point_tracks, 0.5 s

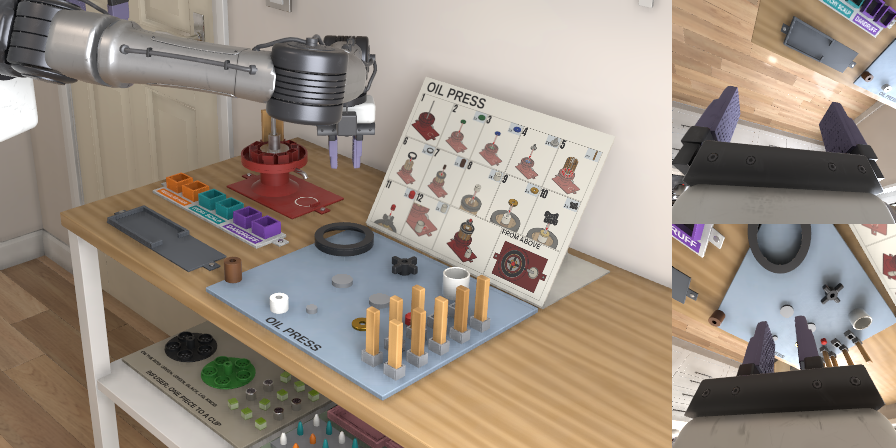R 15 -112 1682, -1 90 44, 100 -2 5, 27. L -423 -361 1771, -1 90 44, 83 25 -50, 94. Base. Camera 837, 1 -90 -44
0: (344.6, 88.8, 1.629)
1: (330.0, 157.0, 1.681)
2: (357.7, 156.6, 1.683)
10: (89.8, -49.2, 1.718)
11: (119.8, 24.5, 1.742)
12: (74.2, 15.0, 1.799)
base: (0.000, 0.000, 0.000)

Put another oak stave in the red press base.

0: (377.7, 130.8, 1.538)
1: (362.0, 203.4, 1.584)
2: (389.2, 199.3, 1.598)
10: (89.9, -49.2, 1.718)
11: (119.8, 24.5, 1.742)
12: (74.2, 14.9, 1.799)
